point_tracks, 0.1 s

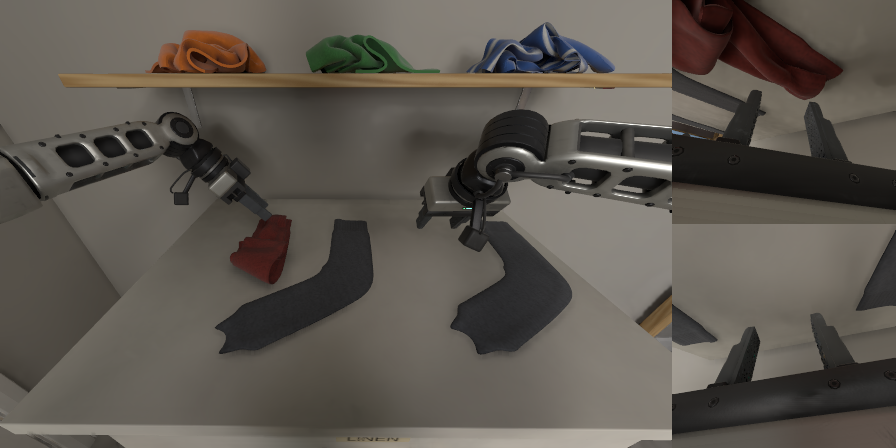R 196 -4 460, 1 39 92, -100 0 1, 55. L -165 -34 540, 57 58 58, -36 -46 81, 46. Base. Head 0 32. Camera 1120, 0 -85 -53
0: (468.8, 188.0, 0.350)
1: (456.6, 220.8, 0.460)
2: (417.6, 220.8, 0.460)
10: (216.6, 170.4, 0.470)
11: (260.5, 202.3, 0.567)
12: (263.9, 214.4, 0.514)
base: (0.000, 0.000, 0.000)
head: (-0.001, 0.560)

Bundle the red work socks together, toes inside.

0: (468.9, 188.0, 0.349)
1: (456.7, 220.7, 0.460)
2: (417.6, 220.8, 0.460)
10: (225.2, 169.0, 0.499)
11: (265.7, 201.9, 0.592)
12: (268.0, 212.6, 0.536)
